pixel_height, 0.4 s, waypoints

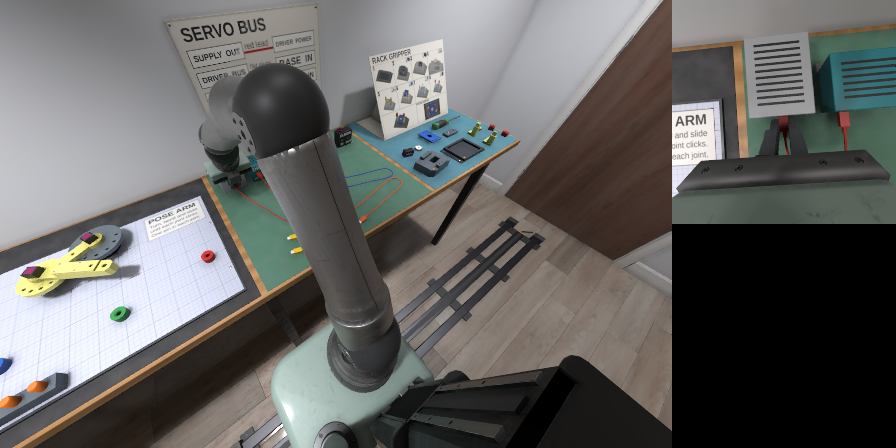R -327 484 553, -24 91 33, 82 1 58, 13. Camera 526, 0 78 62, 100 0 0

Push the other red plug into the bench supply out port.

R234182041500500500514
